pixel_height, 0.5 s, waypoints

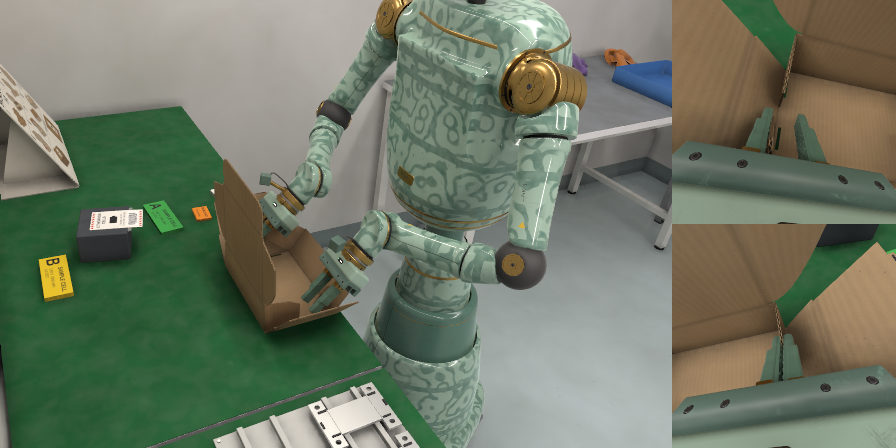R -144 822 1181, -68 64 -35, -45 0 89, 2. L 12 836 995, -64 70 -32, -44 1 90, 30. Base. Camera 880, 4 54 84, 100 -7 0

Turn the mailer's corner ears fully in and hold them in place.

R247241057500500499498 L295308038500498500494 B500500500
